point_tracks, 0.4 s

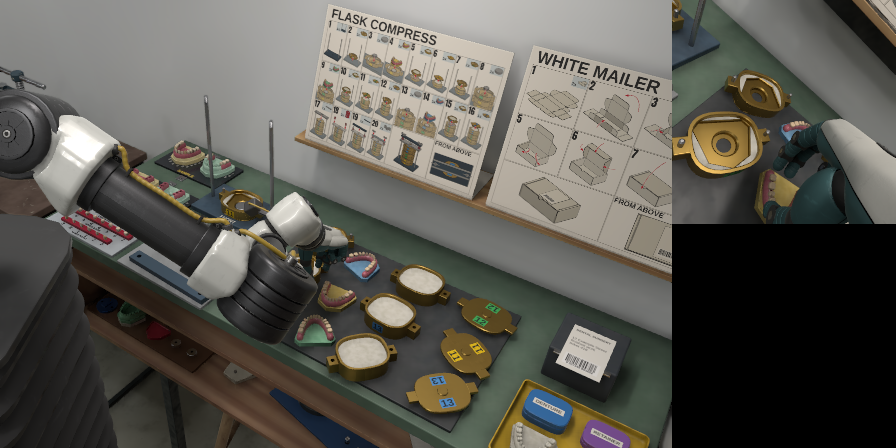R -38 91 1306, -4 80 59, 50 -50 71, 31, tips 15 24 124, 24 69 125, 7 70 125, -10 40 66, -21 39 59. Base. Camera 934, 5 -80 -59
0: (317.1, 219.9, 1.235)
1: (308.8, 276.2, 1.288)
2: (322.1, 262.1, 1.324)
3: (0.015, 0.024, 0.124)
4: (0.024, 0.069, 0.125)
5: (0.007, 0.070, 0.125)
6: (-0.010, 0.040, 0.066)
7: (-0.021, 0.039, 0.059)
base: (0.000, 0.000, 0.000)

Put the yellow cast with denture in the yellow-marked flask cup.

0: (316.9, 219.6, 1.235)
1: (308.6, 276.0, 1.288)
2: (322.0, 261.8, 1.325)
4: (0.024, 0.070, 0.125)
5: (0.007, 0.069, 0.125)
base: (-0.017, -0.029, 0.000)
